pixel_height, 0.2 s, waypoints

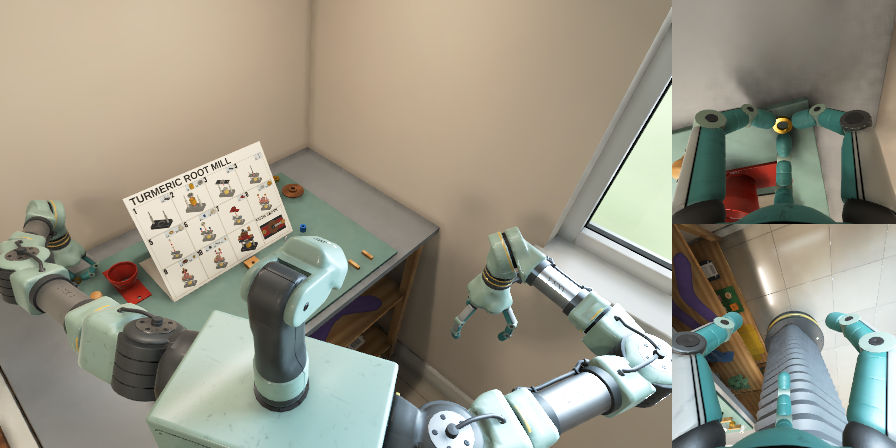R 376 824 606, 0 100 0, -1 0 -100, 102, tips 0 -59 147, 51 30 147, -51 30 146. L -650 975 804, 0 100 0, -87 0 50, 21, tips 0 18 132, 16 -9 132, -16 -9 132. Base. Camera 986, 4 67 75, 100 -6 0

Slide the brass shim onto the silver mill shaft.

R475322162500500500499t500500500i500500500m500500500 L076281010500500500493t500497500i497501500m504502500 B500500500
